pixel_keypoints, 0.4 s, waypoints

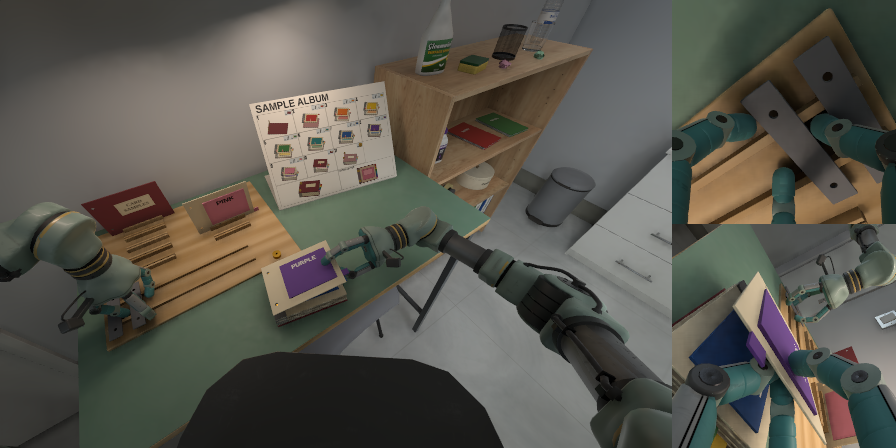R -17 87 582, -93 34 -15, -36 -92 12, 0, tips 0 -7 146, 10 6 147, -6 2 145. L -422 176 570, 0 68 73, -89 33 -31, 45, tips 0 30 147, 27 -16 147, -26 -15 146. Base. Camera 560, 0 -69 -73

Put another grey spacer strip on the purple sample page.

R540533511495573509489549514t500519488i473484480m524488482 L270575500t500499500i499500500m501500501 B500500500
